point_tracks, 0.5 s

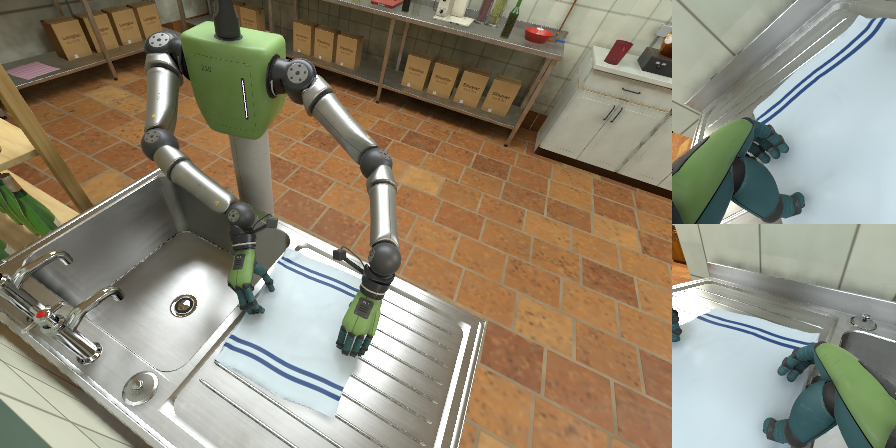R -186 194 815, 40 78 47, -31 60 -74, 55, tips 15 12 124, 24 82 126, 6 82 125, -10 40 66, -21 39 60. L 32 272 773, -11 69 72, 41 -63 66, 53, tips 15 -13 124, 21 -81 126, 4 -81 125, -12 -82 122, -28 -83 109. Camera 1041, 10 -68 -73
0: (238.4, 264.1, 0.758)
1: (270.2, 286.5, 0.842)
2: (256.6, 308.8, 0.787)
3: (0.015, 0.012, 0.124)
4: (0.024, 0.082, 0.126)
5: (0.006, 0.082, 0.125)
6: (-0.010, 0.040, 0.066)
7: (-0.021, 0.039, 0.060)
10: (355.2, 309.3, 0.687)
11: (353.3, 320.5, 0.797)
12: (341.9, 345.9, 0.749)
13: (0.015, -0.013, 0.124)
14: (0.021, -0.081, 0.126)
15: (0.004, -0.081, 0.125)
16: (-0.012, -0.082, 0.122)
17: (-0.028, -0.083, 0.109)

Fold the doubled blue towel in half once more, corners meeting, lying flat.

0: (238.9, 265.8, 0.764)
1: (270.5, 287.9, 0.848)
2: (257.0, 310.2, 0.792)
3: (0.014, 0.012, 0.125)
7: (-0.021, 0.039, 0.059)
10: (354.2, 311.4, 0.693)
11: (352.1, 322.1, 0.804)
12: (340.9, 347.7, 0.755)
13: (0.015, -0.012, 0.125)
16: (-0.012, -0.081, 0.122)
17: (-0.028, -0.084, 0.110)
